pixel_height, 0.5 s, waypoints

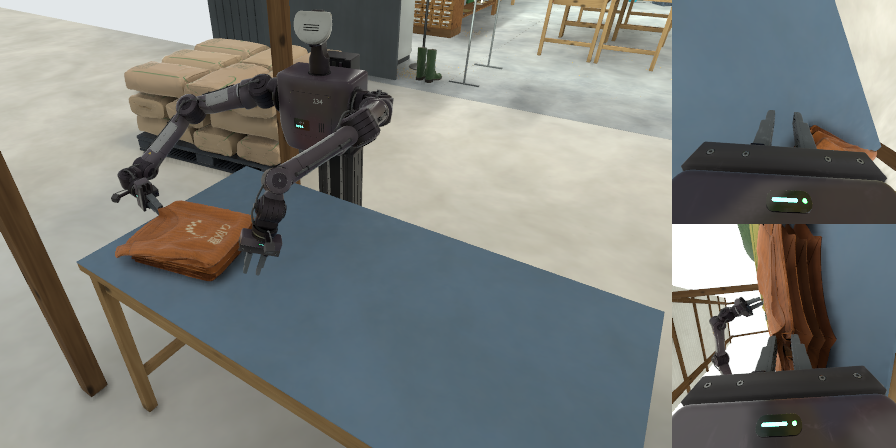R -632 887 1387, 70 21 -68, -15 98 15, 20. L -249 862 1024, -34 94 -6, -93 -34 -16, 25. Base. Camera 962, -1 57 82, 100 1 0

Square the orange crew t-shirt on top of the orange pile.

R150203078500507500500 L251268101500500500500 B500500500
